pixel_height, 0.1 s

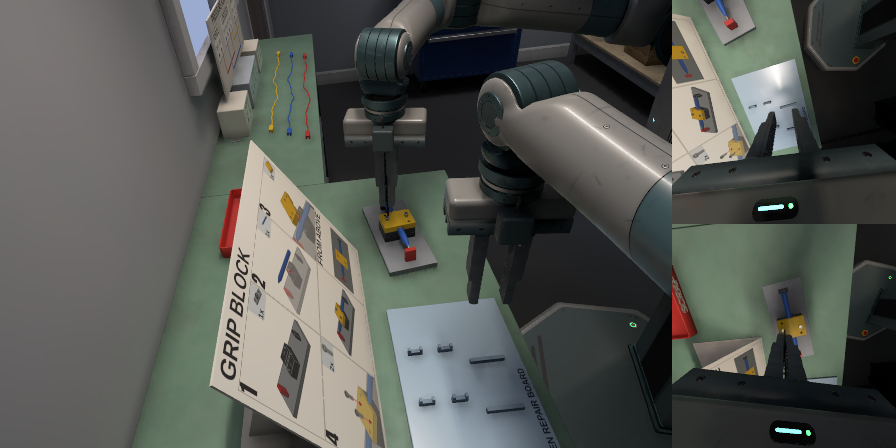R 49 490 657, 0 100 0, 98 0 -18, 3. L 158 456 392, 0 100 0, 100 0 -7, 30. Base. Camera 597, -6 64 77, 100 9 0

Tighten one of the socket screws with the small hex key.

R389196107500430500497 L488291141 B500500500
